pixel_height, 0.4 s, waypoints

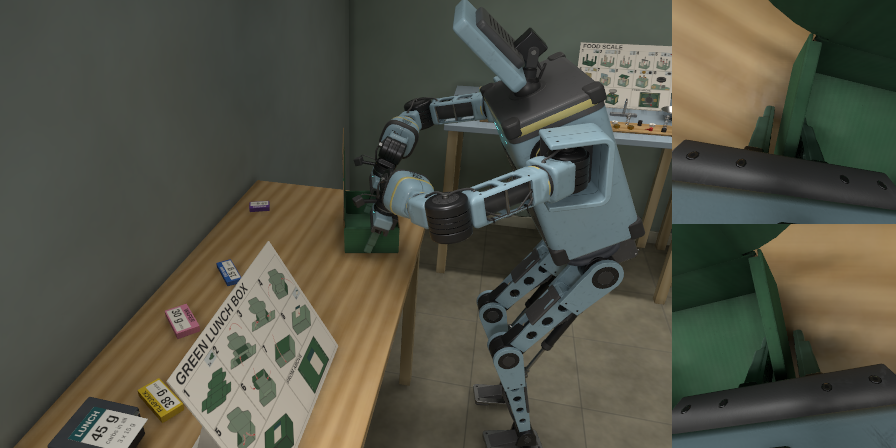R 89 877 1632, -35 93 0, 1 0 100, 25. L 80 877 1399, -35 94 0, 2 1 100, 25. Base. Camera 904, -1 50 87, 100 2 0

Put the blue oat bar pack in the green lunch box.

R366181115500500469535 L367218119499504468540 B500500500
